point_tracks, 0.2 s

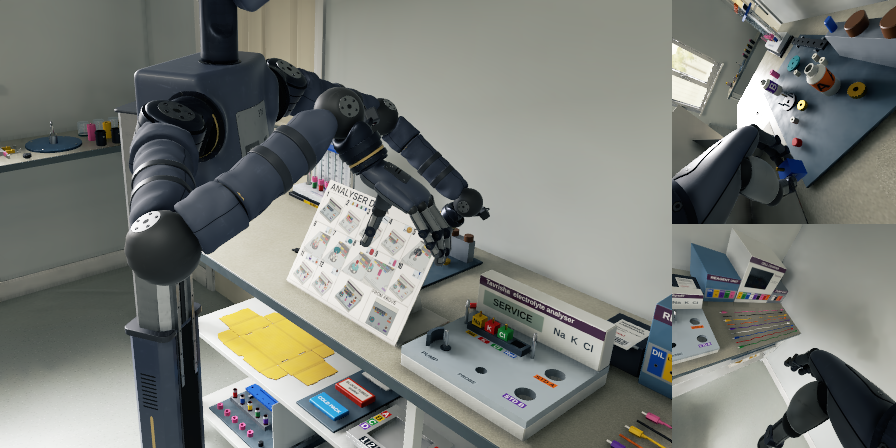R 102 33 1055, -3 92 39, 94 15 -29, 96, tips 15 -12 123, 21 106 124, 4 106 125, -13 107 122, -28 104 102. L 228 98 1882, -26 94 20, 60 32 -73, 17, tips 15 -30 124, 24 -62 125, 6 -62 125, -10 -41 58, -21 -40 53. Base. Camera 894, 3 -92 -39
0: (408.3, 169.0, 1.008)
1: (365.7, 238.8, 1.072)
2: (440.8, 251.4, 1.038)
3: (0.015, -0.012, 0.123)
4: (0.021, 0.106, 0.124)
5: (0.004, 0.106, 0.125)
6: (-0.013, 0.107, 0.122)
7: (-0.028, 0.104, 0.102)
10: (433.0, 217.1, 1.858)
11: (424.7, 261.9, 1.869)
12: (415.3, 257.0, 1.896)
13: (0.015, -0.030, 0.124)
14: (0.024, -0.062, 0.125)
15: (0.006, -0.062, 0.125)
16: (-0.010, -0.041, 0.058)
17: (-0.021, -0.040, 0.053)
base: (0.000, 0.000, 0.000)

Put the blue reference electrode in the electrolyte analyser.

0: (408.6, 169.5, 1.007)
1: (366.0, 239.3, 1.071)
2: (441.1, 252.0, 1.037)
10: (451.0, 210.9, 1.815)
11: (437.7, 254.7, 1.836)
12: (433.2, 251.4, 1.855)
13: (0.017, -0.051, 0.118)
14: (0.022, -0.051, 0.121)
15: (0.006, -0.052, 0.121)
16: (-0.010, -0.041, 0.057)
17: (-0.021, -0.041, 0.051)
